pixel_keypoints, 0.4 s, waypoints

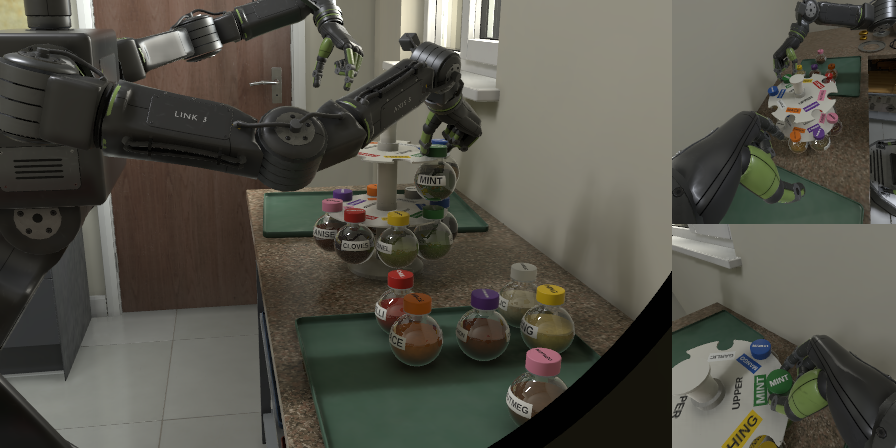R 184 -138 1266, -27 65 71, 88 -14 45, 21, tips 16 22 124, 15 70 125, 7 45 62, -10 43 56, -22 42 51. L -8 -304 1518, -22 97 3, -76 -19 63, 48, tips 15 -4 124, 15 -89 126, 7 -43 74, -10 -40 66, -22 -39 59. Base. Camera 489, 0 -96 -29

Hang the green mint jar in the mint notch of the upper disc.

R627310498594387502606385496t502521495i503479494m500500501r500500500l501499501 L508208500485287498506290501t500501500i500499500m500500499r500500500l501500499 B500501500
